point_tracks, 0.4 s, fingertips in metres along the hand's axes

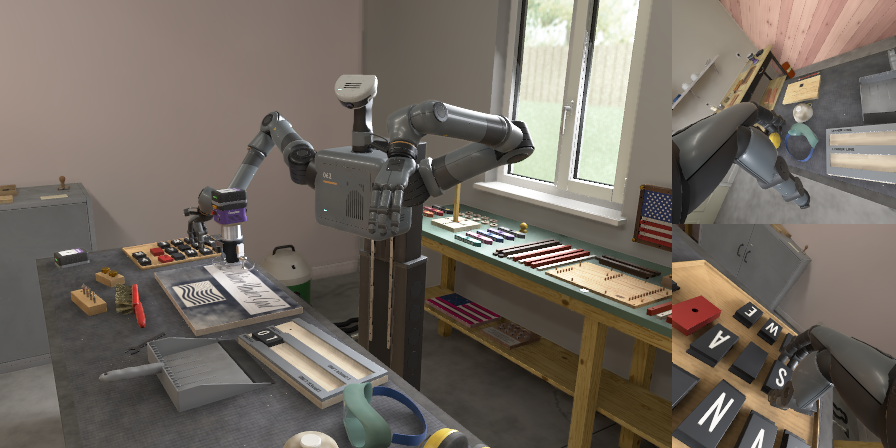R -526 70 2175, -2 96 29, -56 -25 79, 43, tips 17 17 123, 26 76 125, 6 76 124, -13 40 64. L 105 -7 1215, -1 97 26, 33 -24 91, 96, tips 17 13 122, 29 -106 123, 6 -107 125, -18 -107 121. Base. Camera 674, 1 -96 -27
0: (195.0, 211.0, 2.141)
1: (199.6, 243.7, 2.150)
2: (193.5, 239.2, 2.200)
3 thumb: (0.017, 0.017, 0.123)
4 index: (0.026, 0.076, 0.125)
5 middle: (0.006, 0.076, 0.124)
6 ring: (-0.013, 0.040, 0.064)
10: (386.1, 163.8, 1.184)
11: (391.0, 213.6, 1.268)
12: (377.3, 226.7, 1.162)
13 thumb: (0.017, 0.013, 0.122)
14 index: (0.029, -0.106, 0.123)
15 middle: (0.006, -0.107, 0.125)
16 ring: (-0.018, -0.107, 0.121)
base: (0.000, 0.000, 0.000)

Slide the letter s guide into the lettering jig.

0: (193.2, 200.4, 2.130)
1: (197.2, 232.8, 2.146)
2: (192.3, 229.6, 2.183)
3 thumb: (0.017, 0.029, 0.122)
4 index: (0.026, 0.070, 0.124)
5 middle: (0.006, 0.069, 0.123)
6 ring: (-0.013, 0.040, 0.060)
